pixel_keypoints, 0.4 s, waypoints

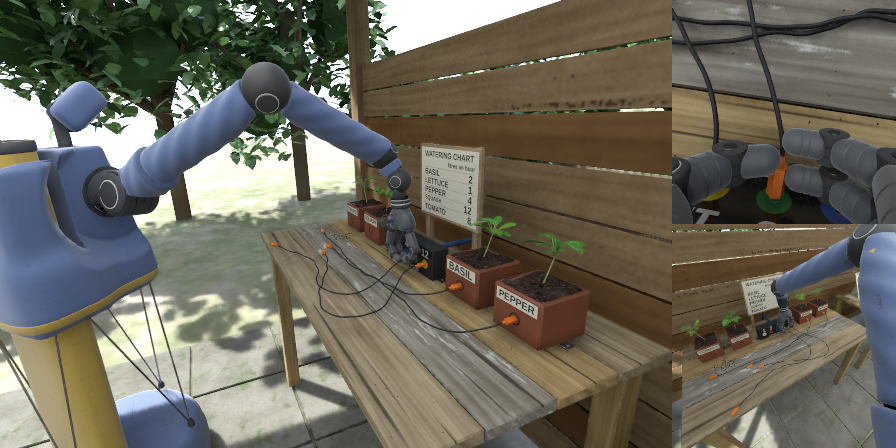R 222 120 1204, 10 97 21, -41 -15 90, 2, tips 0 -14 158, 15 8 160, -15 12 161. Base. Camera 524, -7 -95 -29

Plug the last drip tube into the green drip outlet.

R567499504571553507568551500t500502499i500499499m500497498
